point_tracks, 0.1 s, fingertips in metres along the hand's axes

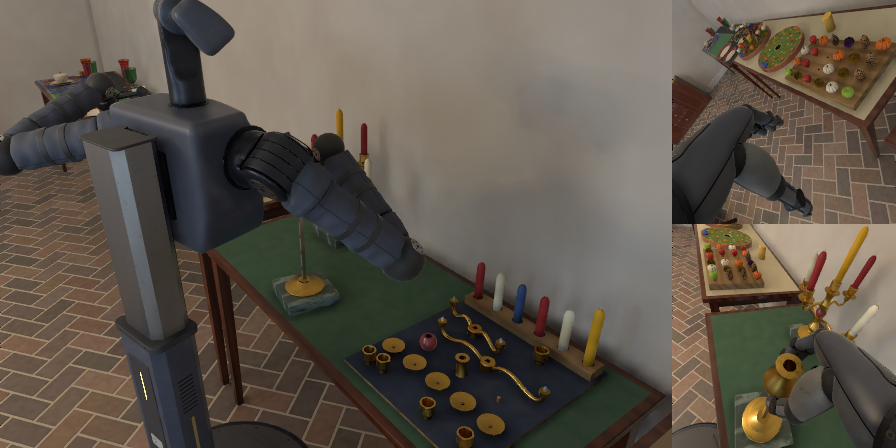R -93 -70 1424, -38 80 46, 10 -46 88, 36, tips 16 19 124, 24 71 125, 6 70 125, -11 43 56, -22 42 51. L -629 -241 1634, 3 89 45, 19 44 -88, 96, tips 15 12 123, 21 -106 124, 4 -106 125, -13 -107 122, -28 -104 102. Camera 889, -3 -89 -45
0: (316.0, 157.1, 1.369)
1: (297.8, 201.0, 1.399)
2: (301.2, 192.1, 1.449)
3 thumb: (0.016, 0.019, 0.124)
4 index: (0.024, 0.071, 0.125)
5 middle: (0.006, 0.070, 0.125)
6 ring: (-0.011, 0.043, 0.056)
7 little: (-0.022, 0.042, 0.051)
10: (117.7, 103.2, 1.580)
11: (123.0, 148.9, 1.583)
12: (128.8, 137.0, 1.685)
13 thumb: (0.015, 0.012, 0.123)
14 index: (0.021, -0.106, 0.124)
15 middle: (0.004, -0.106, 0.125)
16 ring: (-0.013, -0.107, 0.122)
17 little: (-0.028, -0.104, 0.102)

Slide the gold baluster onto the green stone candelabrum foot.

0: (314.7, 160.2, 1.368)
1: (298.0, 202.7, 1.409)
2: (300.8, 195.6, 1.445)
3 thumb: (0.017, 0.036, 0.121)
4 index: (0.023, 0.063, 0.123)
5 middle: (0.006, 0.062, 0.122)
6 ring: (-0.011, 0.044, 0.055)
7 little: (-0.022, 0.041, 0.051)
10: (117.7, 103.2, 1.579)
11: (122.9, 148.9, 1.583)
12: (128.8, 136.9, 1.685)
